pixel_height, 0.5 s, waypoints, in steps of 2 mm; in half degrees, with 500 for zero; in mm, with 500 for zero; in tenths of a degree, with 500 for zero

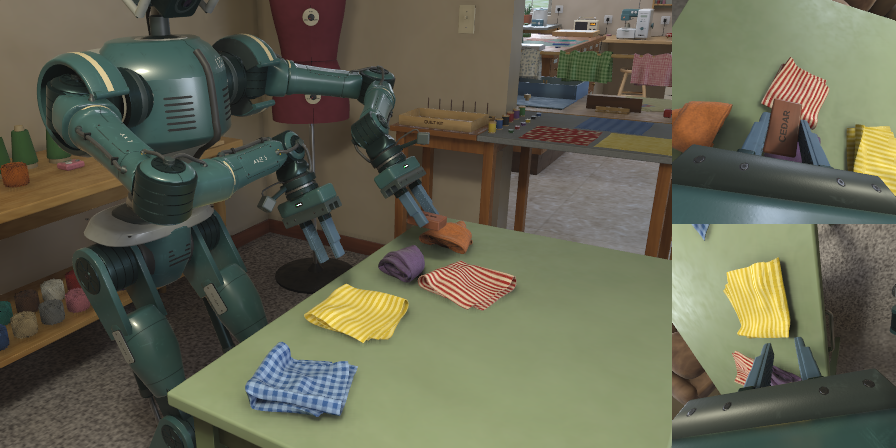R -19 476 1108, 39 89 -24, -74 46 49, 30. L 175 445 1215, 53 77 -35, -55 0 -84, 39. Base. Camera 1362, -1 35 94, 100 2 0

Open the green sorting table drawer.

R329252443500500500500 L425215459500500500492 B403558502
